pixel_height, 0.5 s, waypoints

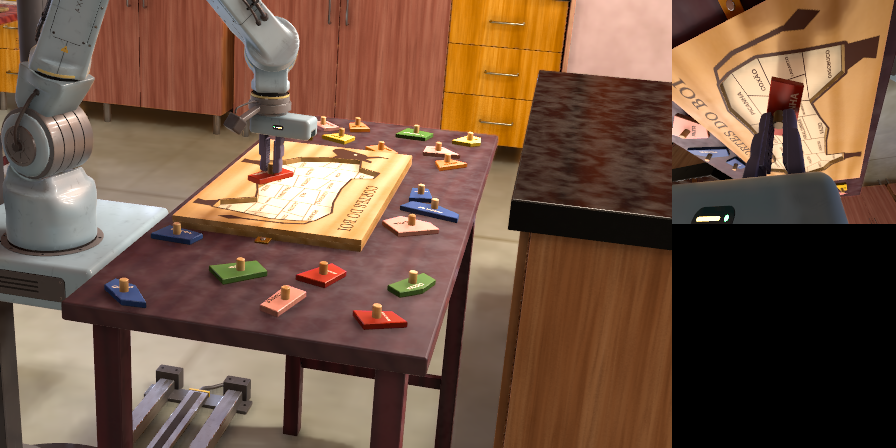R -88 478 1568, 0 100 -1, -94 0 35, 11. Base. Camera 575, 2 35 94, 100 -5 0

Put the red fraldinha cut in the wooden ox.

R286158076501449500497 B500500500
